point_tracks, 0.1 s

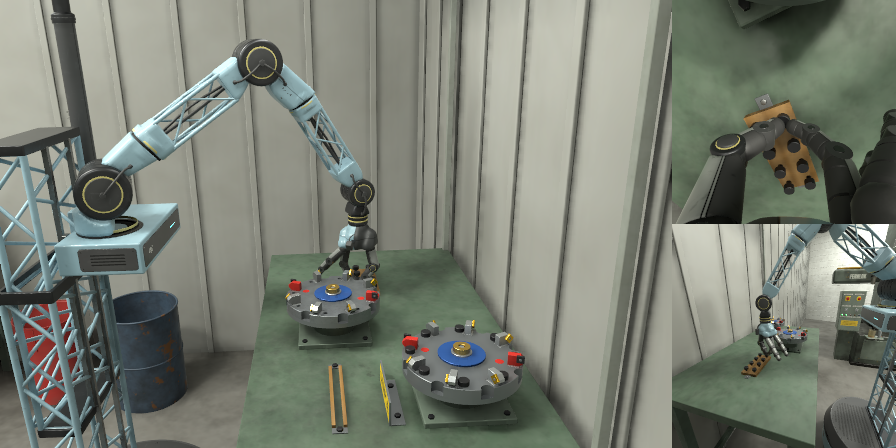R 71 167 1731, 3 95 30, -93 -8 35, 1, tips 0 -11 176, 30 125 157, 0 13 178, -30 125 157. Base. Camera 1595, -3 -95 -31
0: (357.3, 240.3, 1.695)
1: (361.2, 277.4, 1.727)
2: (354.8, 276.6, 1.734)
3: (0.000, -0.011, 0.176)
4: (0.030, 0.125, 0.157)
5: (0.000, 0.013, 0.178)
6: (-0.030, 0.125, 0.157)
base: (0.000, 0.000, 0.000)

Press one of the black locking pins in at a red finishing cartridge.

0: (357.1, 240.6, 1.695)
1: (360.8, 277.8, 1.727)
2: (354.6, 277.0, 1.734)
3: (0.000, -0.008, 0.174)
4: (0.030, 0.121, 0.160)
5: (0.000, 0.004, 0.175)
6: (-0.030, 0.123, 0.159)
